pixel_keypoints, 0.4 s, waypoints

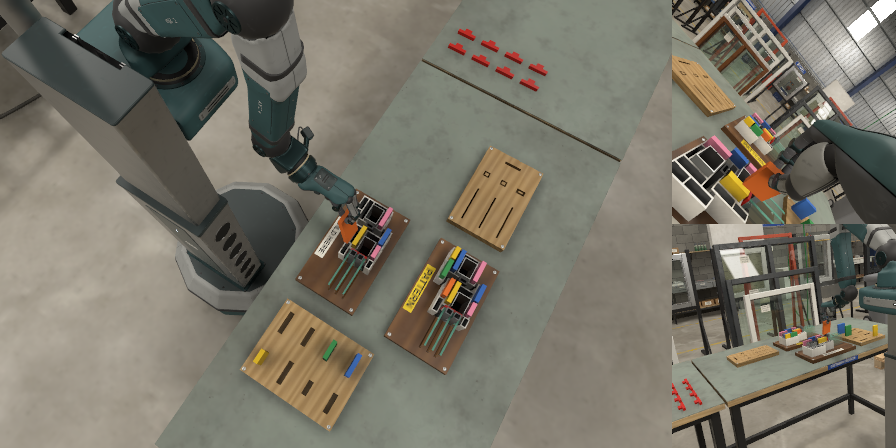R 22 -23 984, 23 57 79, 82 32 -47, 6, tips 15 36 124, 21 56 126, 4 57 125. Base. Camera 1960, 2 -33 -94

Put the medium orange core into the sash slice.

R496431499505481498513486501t501513496i500493497m500495498 B507500500
